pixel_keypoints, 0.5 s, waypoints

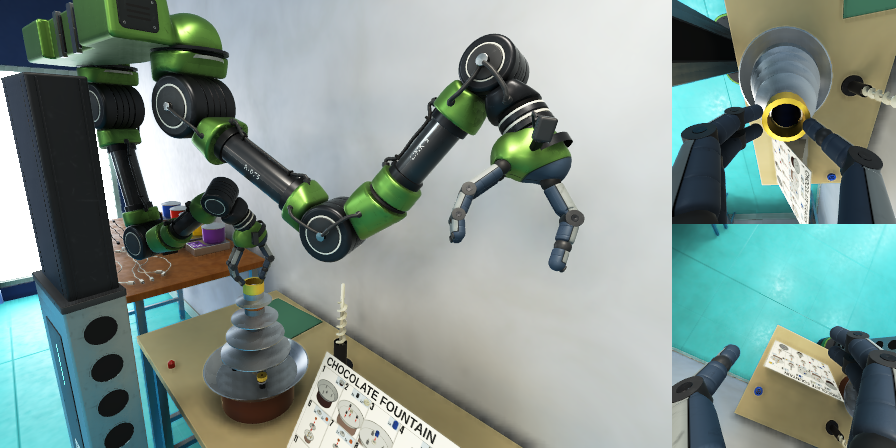R 204 23 445, -33 93 -17, -93 -28 25, 97, tips 0 -58 146, 12 56 147, -12 56 147. L -226 140 1000, -3 96 28, 84 -13 53, 43, tips 0 29 146, 12 -31 147, -12 -30 147. Base. Camera 810, 2 -96 -28

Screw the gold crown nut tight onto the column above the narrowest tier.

R693393501723550500617505502t500499500i500501500m500501500 L414518503429580492402582513t500503500i500500500m500500500 B500500500
